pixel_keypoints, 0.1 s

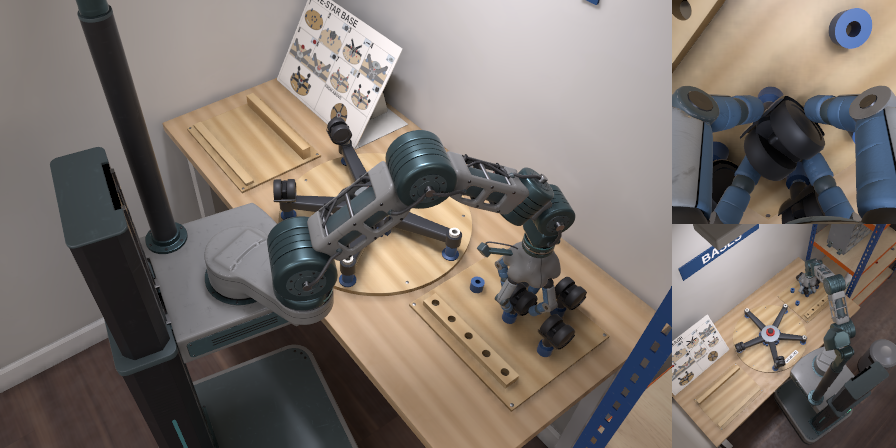R 388 153 1316, 2 68 73, 82 -43 38, 55, tips 0 -36 158, 37 0 158, 0 38 158, -37 0 158. Base. Camera 1130, -1 -68 -73

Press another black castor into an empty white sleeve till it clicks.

R694552500671619501694596499t500499500i494500500m500495500r506500500 B500500500
